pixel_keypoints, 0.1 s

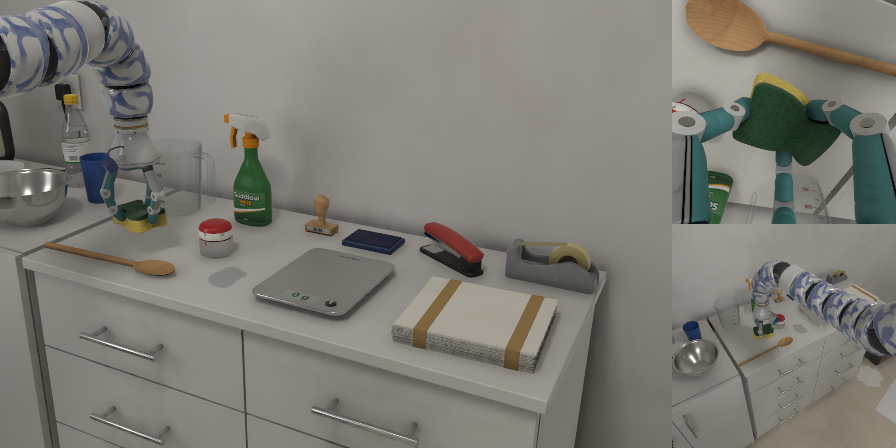R -361 -23 1362, 0 93 36, -74 -24 63, 52, tips 0 -38 146, 28 16 147, -28 16 147. Camera 541, 1 -94 -35

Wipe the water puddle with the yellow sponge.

R313399458328503461310491458t500504500i496498499m505498499
